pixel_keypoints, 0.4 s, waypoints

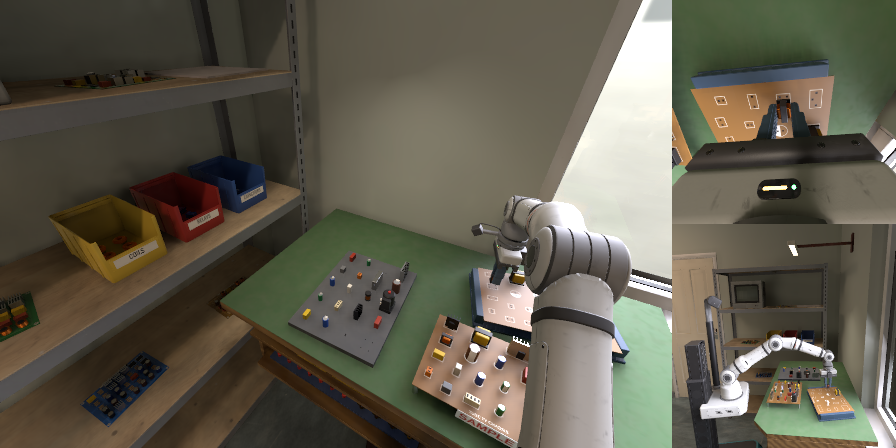R 467 156 846, 0 84 54, 32 -51 79, 19. Base. Camera 659, 0 -84 -54

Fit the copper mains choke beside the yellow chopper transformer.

R670532505658584513657578496 B500500500
